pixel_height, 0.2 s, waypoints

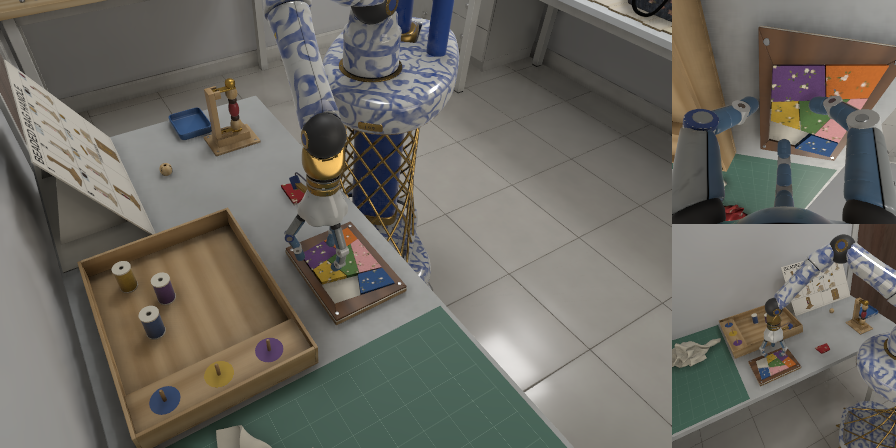R -25 748 685, -3 99 -13, 99 4 12, 66, tips 0 -41 147, 35 20 147, -35 21 147. Base. Camera 808, 0 70 71, 100 0 0

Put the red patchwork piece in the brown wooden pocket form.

R320243067480501505502t500499500i501501500m499501500 B500500500
